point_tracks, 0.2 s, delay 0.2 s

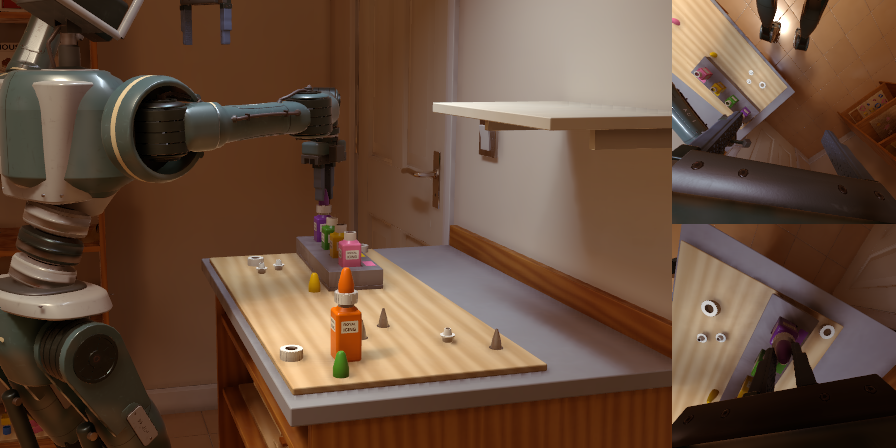R -27 -67 2044, -1 98 18, 57 -15 81, 22. L -279 -398 1949, 0 98 18, -77 -12 63, 110. Base. Camera 1320, 0 -98 -18
0: (323.2, 140.3, 2.022)
1: (317.5, 194.6, 2.027)
2: (328.4, 192.3, 2.061)
10: (203.8, -19.4, 1.927)
11: (185.2, 38.5, 1.990)
12: (226.0, 37.8, 1.908)
base: (0.000, 0.000, 0.000)

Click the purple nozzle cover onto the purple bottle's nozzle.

0: (323.1, 144.3, 2.023)
1: (316.1, 198.9, 2.024)
2: (329.8, 195.9, 2.067)
10: (203.7, -19.4, 1.927)
11: (185.1, 38.5, 1.990)
12: (225.9, 37.8, 1.908)
